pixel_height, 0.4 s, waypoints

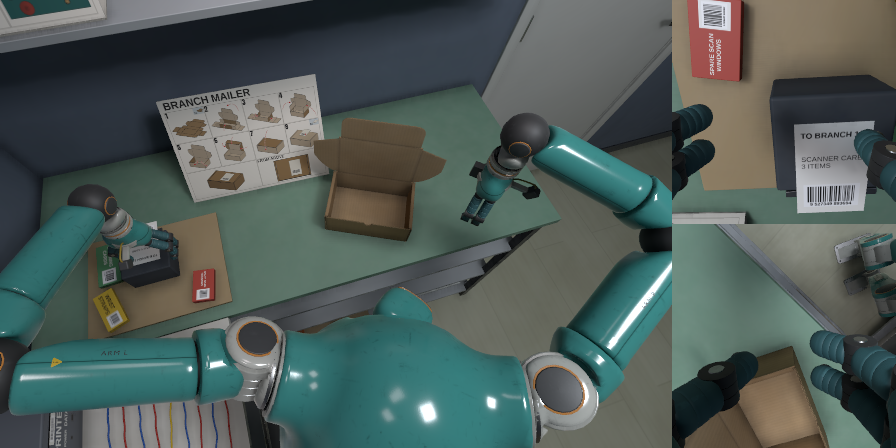R 316 694 401, 0 100 -1, -44 0 -90, 31, tips 0 -24 145, 12 23 147, -12 24 147. L -421 796 327, 0 100 1, -98 0 -19, 84, tips 0 51 146, 12 -50 147, -12 -50 146. Base. Camera 959, 1 89 46, 100 -1 0

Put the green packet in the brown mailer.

R473206265500500500499t500501500i500500500m500500500 L080282165500490500501t500499500i500500500m500500500 B500500500
